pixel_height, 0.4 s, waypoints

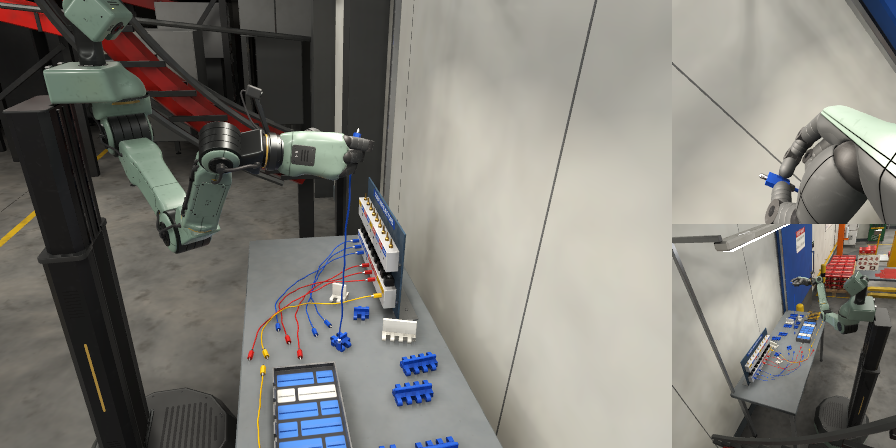R 43 231 851, 59 18 79, 80 0 -60, 1, tips 24 41 129, 26 67 131, 8 54 76, -14 52 67. Base. Camera 885, 0 43 90, 100 -1 0

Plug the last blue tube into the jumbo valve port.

R356144654500500500499t501512494i501490494m500500501r500500500 B500500500
